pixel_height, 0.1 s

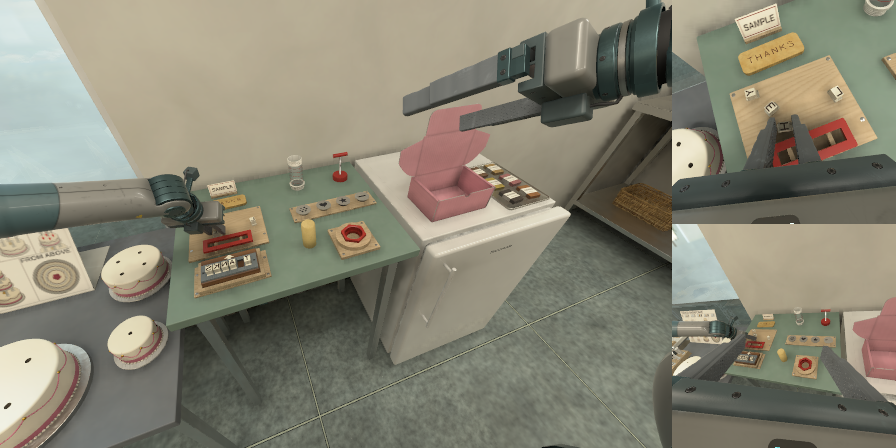R 154 144 393, -59 50 63, 81 35 47, 128. L -351 542 569, -6 85 52, 99 0 12, 26. Base. Camera 576, 0 67 74, 100 0 0

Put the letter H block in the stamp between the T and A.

R442113432 L215229035500500500489 B500500500
